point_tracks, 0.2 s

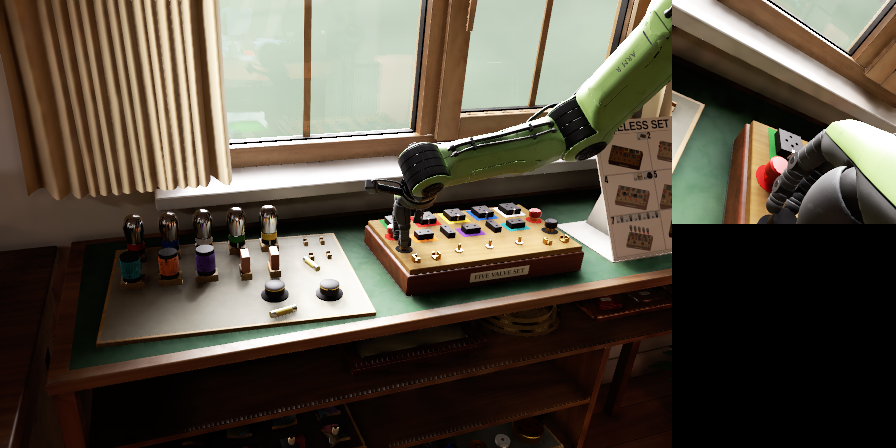R 127 26 1101, -3 86 51, 8 -51 86, 16, tips 11 31 123, 24 58 124, 7 67 126, -10 43 56. Base. Camera 569, 3 -90 -43
0: (406.8, 180.9, 1.039)
1: (401.2, 241.8, 1.085)
2: (400.8, 231.8, 1.116)
3: (0.011, 0.031, 0.123)
4: (0.024, 0.058, 0.124)
5: (0.007, 0.067, 0.126)
6: (-0.010, 0.043, 0.056)
base: (0.000, 0.000, 0.000)

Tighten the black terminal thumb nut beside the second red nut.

0: (408.1, 180.7, 1.039)
1: (402.5, 242.1, 1.084)
2: (402.1, 231.1, 1.118)
3: (0.011, 0.029, 0.123)
4: (0.024, 0.061, 0.124)
5: (0.007, 0.070, 0.126)
6: (-0.010, 0.042, 0.056)
